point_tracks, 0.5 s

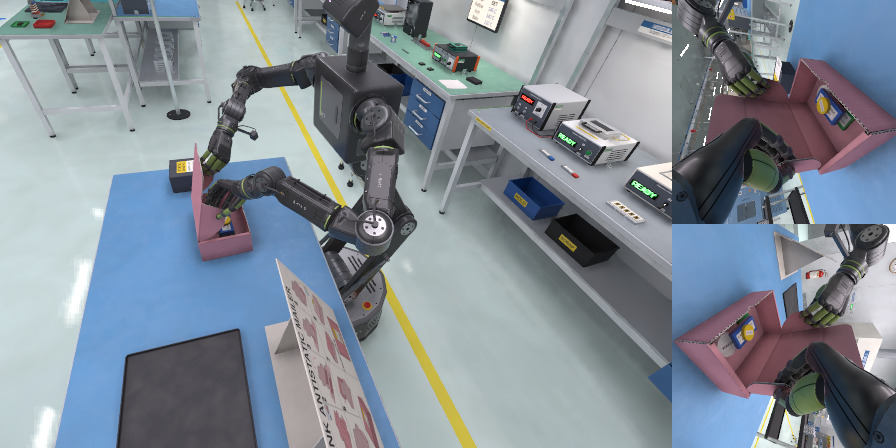R -423 -171 1159, -69 68 25, 39 64 -66, 0, tips 15 36 124, 22 47 124, 4 51 124, -12 54 121, -28 55 109. L -338 -32 1013, -67 71 21, 47 63 -62, 0, tips 15 -35 124, 24 -46 123, 5 -49 126, -12 -54 120, -27 -56 109. Base. Camera 855, 8 -73 -67
0: (229.1, 144.2, 1.129)
1: (206.5, 169.4, 1.166)
2: (207.4, 172.7, 1.152)
3: (0.015, 0.036, 0.124)
4: (0.022, 0.047, 0.124)
5: (0.004, 0.051, 0.124)
6: (-0.012, 0.054, 0.121)
7: (-0.028, 0.055, 0.109)
10: (243.3, 181.2, 0.988)
11: (218.6, 213.9, 1.007)
12: (216.8, 209.7, 1.019)
13: (0.015, -0.035, 0.124)
14: (0.024, -0.046, 0.123)
15: (0.005, -0.049, 0.126)
16: (-0.012, -0.054, 0.120)
17: (-0.027, -0.056, 0.109)
base: (0.000, 0.000, 0.000)

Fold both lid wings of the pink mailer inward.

0: (241.7, 158.5, 1.183)
1: (211.3, 176.2, 1.189)
2: (212.3, 179.4, 1.176)
3: (0.021, 0.062, 0.113)
4: (0.019, 0.033, 0.117)
5: (0.005, 0.045, 0.121)
6: (-0.012, 0.051, 0.119)
7: (-0.027, 0.055, 0.109)
10: (257.4, 195.8, 1.042)
11: (224.3, 220.5, 1.031)
12: (222.6, 216.3, 1.044)
13: (0.017, -0.059, 0.114)
14: (0.020, -0.036, 0.118)
15: (0.005, -0.040, 0.121)
16: (-0.012, -0.052, 0.120)
17: (-0.027, -0.055, 0.109)
